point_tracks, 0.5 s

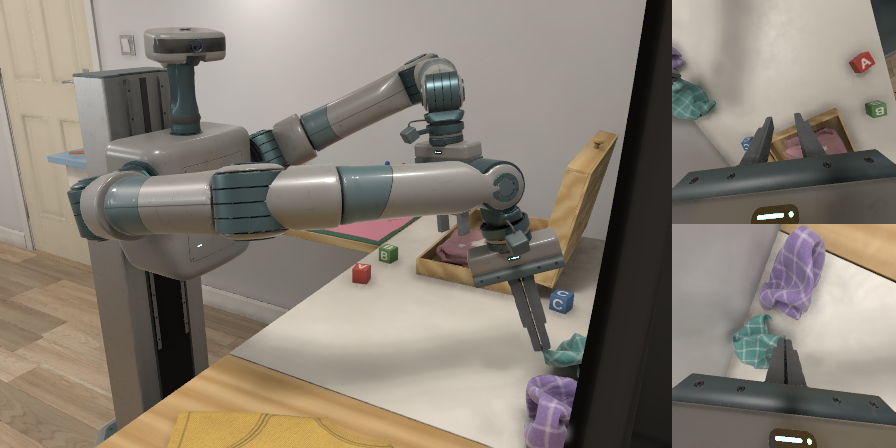R 312 177 898, 35 90 25, -91 27 30, 2. L 229 5 1146, 13 96 26, -62 -12 78, 40. Base. Camera 549, -1 -94 -33
0: (517.5, 269.6, 0.869)
1: (546.2, 337.6, 0.895)
2: (531.8, 340.6, 0.902)
10: (447.4, 165.4, 1.115)
11: (440.8, 223.9, 1.169)
12: (464.4, 227.8, 1.123)
base: (0.000, 0.000, 0.000)

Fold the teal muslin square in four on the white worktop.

0: (504.7, 227.9, 0.862)
1: (536.5, 298.0, 0.883)
2: (523.2, 301.0, 0.891)
10: (447.2, 165.1, 1.115)
11: (440.6, 223.7, 1.169)
12: (464.3, 227.6, 1.123)
